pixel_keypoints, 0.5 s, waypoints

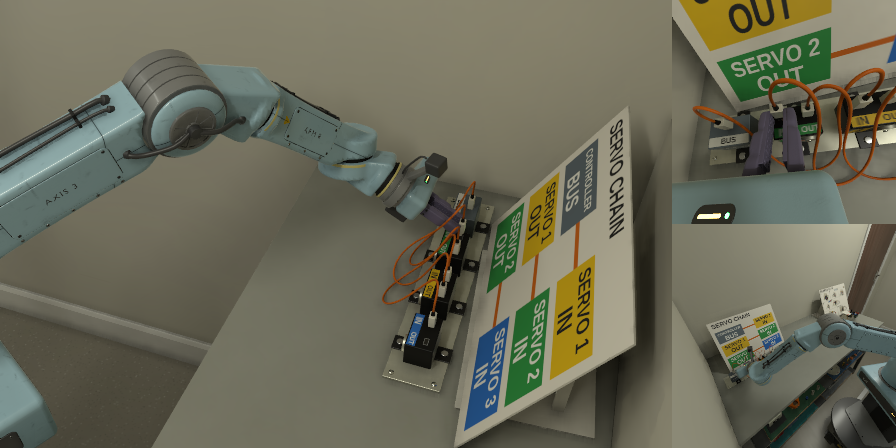R 175 0 1135, 82 56 11, -34 64 -69, 12. Camera 855, -1 -73 -69

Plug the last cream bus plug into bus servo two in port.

R549438505616496501613509508
